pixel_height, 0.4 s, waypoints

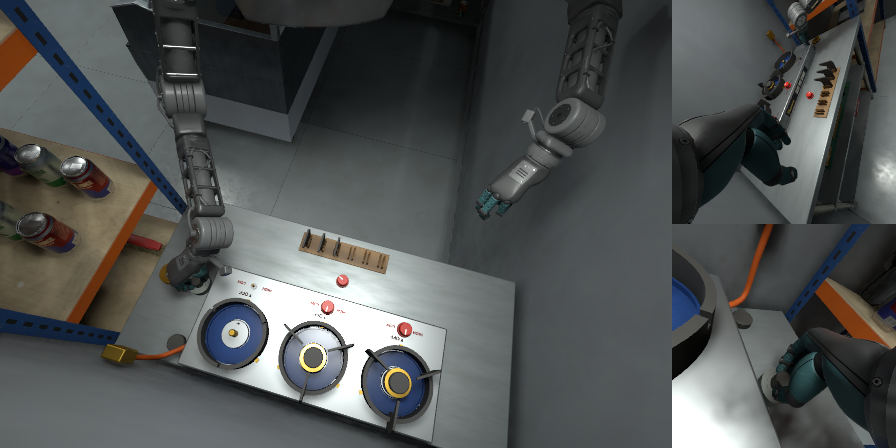R -332 873 220, 0 100 -1, -91 0 -42, 20, tips 16 28 124, 23 62 125, 5 64 125, -10 40 62. L 388 661 350, 11 99 -13, 82 -2 57, 36, tips 15 -22 124, 24 -72 126, 7 -72 126, -10 -40 66. Base. Camera 917, 4 91 41, 100 -4 0

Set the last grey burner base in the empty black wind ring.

R194280051500500500485t502526491i498487495m500488495r500501496 L491205257500500500499t500501500i500500500m500500500r500500500 B500500500
